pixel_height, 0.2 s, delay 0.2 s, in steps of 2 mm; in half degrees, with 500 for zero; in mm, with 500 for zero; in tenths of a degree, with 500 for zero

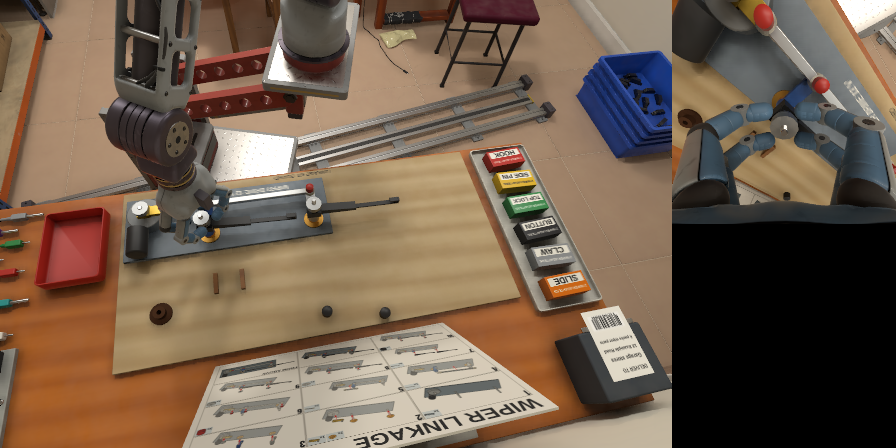R -215 633 321, 0 100 0, 54 0 84, 21, tips 19 -18 130, 18 19 130, -18 19 131, -18 -18 131. Base. Camera 1508, 5 89 45, 100 -5 0

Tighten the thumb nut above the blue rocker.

R202220437500500500493t500505500i500495500m500495500r500505500 B500500500
